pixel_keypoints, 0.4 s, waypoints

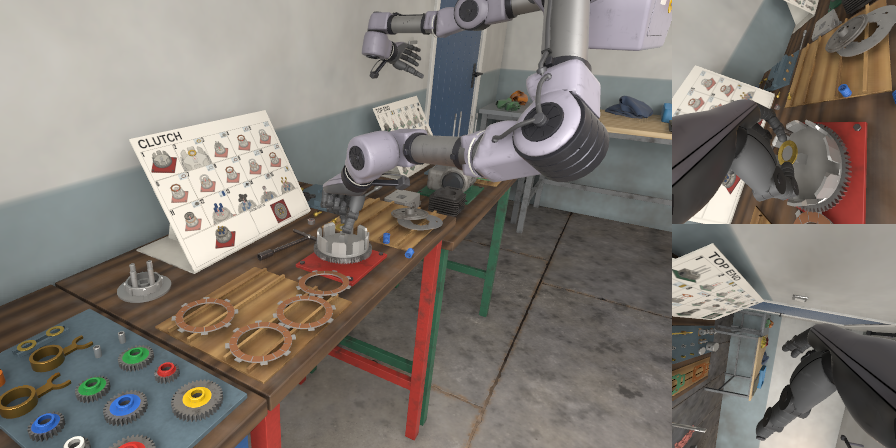R 280 -529 1597, 88 38 30, -5 -55 83, 96, tips 15 -12 123, 26 105 124, 5 106 125, -16 106 122, -40 102 103. L 12 8 998, -23 90 37, 21 42 -88, 18, tips 15 -23 109, 23 -67 110, 5 -45 63, -12 -43 56, -28 -40 51. Base. Camera 492, 2 -92 -40

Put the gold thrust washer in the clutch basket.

R550245500t500500500i500500500 L518427499505508505503502492t501495499i500504498m500500501r500501502l500501501 B500500500
